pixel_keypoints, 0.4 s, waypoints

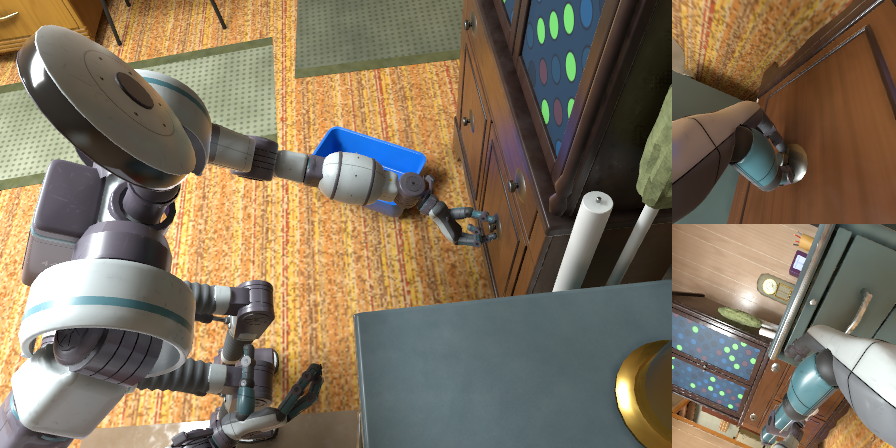R -110 275 1109, 29 -92 27, 94 21 -28, 119, tips 21 -14 152, 30 130 154, 6 130 155. L 432 11 1559, 91 5 -42, -14 -91 -39, 15, tips 20 -34 154, 23 -84 155, 8 -54 93. Camera 1778, -14 -53 -84

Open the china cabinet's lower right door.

R425796500413690499476718500t500500500i500500500 L611500499654499500653509497t501500500i501512500m500500500
